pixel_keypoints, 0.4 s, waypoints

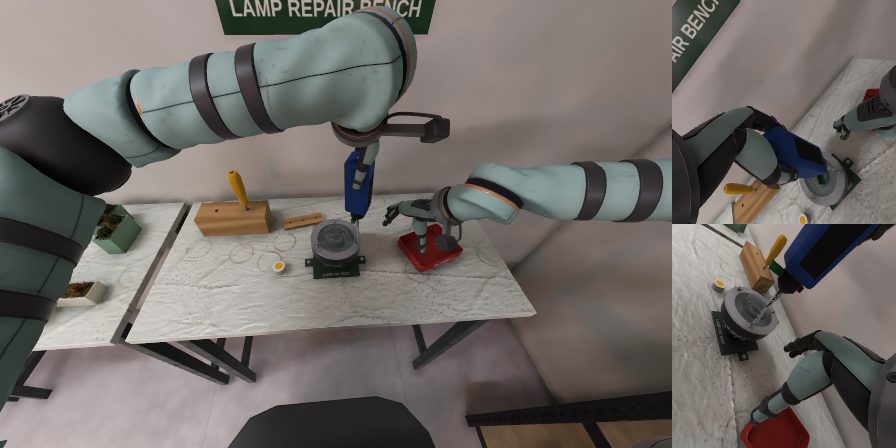R 145 24 495, -1 67 74, -61 -59 53, 81, tips 13 -10 103, 18 89 104, 3 90 105. L 46 -81 391, 2 68 73, -6 73 -68, 35, tips 2 -14 103, 18 -60 105, 5 -65 106. Base. Head -4 40. Camera 535, 1 -67 -74

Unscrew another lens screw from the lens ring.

R582451495585538496549495497 L541316510531438520530417495t507469491i498520493m500511497 B500501500 E500500
